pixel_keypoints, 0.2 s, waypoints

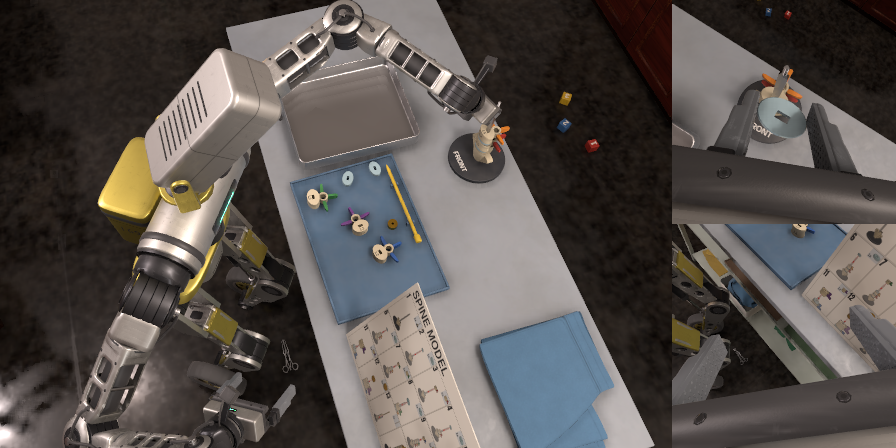R -143 317 1191, 40 -36 84, 92 10 -39, 110. L 359 -279 1440, 51 -4 86, 61 72 -33, 43. Base. Camera 1477, 1 -42 -91

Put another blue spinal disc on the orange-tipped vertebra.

R393798500 L643303507667324508651302505 B500500500
